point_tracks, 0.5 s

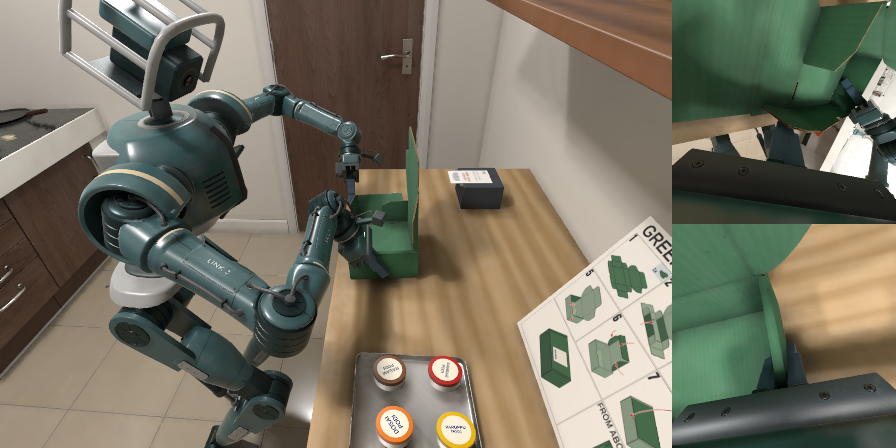R 108 105 904, 62 67 42, -6 57 -82, 9. L 45 -67 1127, 2 97 -23, -6 -22 -97, 0. Base. Camera 1417, -6 -82 -57
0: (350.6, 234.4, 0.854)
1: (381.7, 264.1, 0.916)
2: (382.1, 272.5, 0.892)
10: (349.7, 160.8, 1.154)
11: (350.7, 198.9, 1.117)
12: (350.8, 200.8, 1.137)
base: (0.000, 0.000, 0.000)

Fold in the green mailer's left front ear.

0: (350.4, 235.3, 0.855)
1: (381.8, 266.3, 0.913)
2: (382.1, 272.0, 0.896)
10: (373.1, 166.1, 1.118)
11: (365.2, 205.2, 1.086)
12: (366.5, 207.1, 1.105)
